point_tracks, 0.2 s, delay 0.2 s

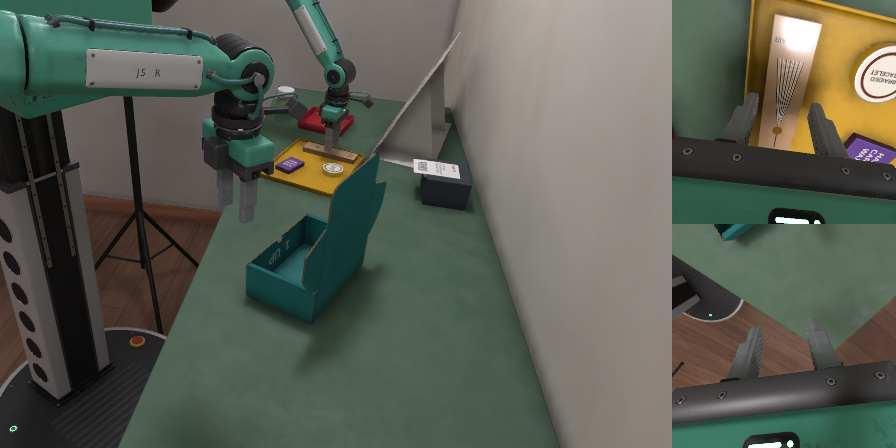R -149 -27 815, -12 83 55, 67 47 -57, 44. L -12 -242 1629, -11 84 54, -34 48 -81, 52. Base. Camera 731, 11 -83 -54
0: (236.6, 130.2, 0.750)
1: (222.9, 195.2, 0.833)
2: (247.4, 214.5, 0.797)
10: (335.6, 103.1, 1.565)
11: (326.7, 146.0, 1.600)
12: (335.2, 137.3, 1.659)
base: (0.000, 0.000, 0.000)

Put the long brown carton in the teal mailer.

0: (237.1, 130.4, 0.750)
1: (223.4, 195.3, 0.834)
2: (247.9, 214.7, 0.797)
10: (334.9, 113.8, 1.581)
11: (326.1, 156.1, 1.617)
12: (334.5, 147.1, 1.675)
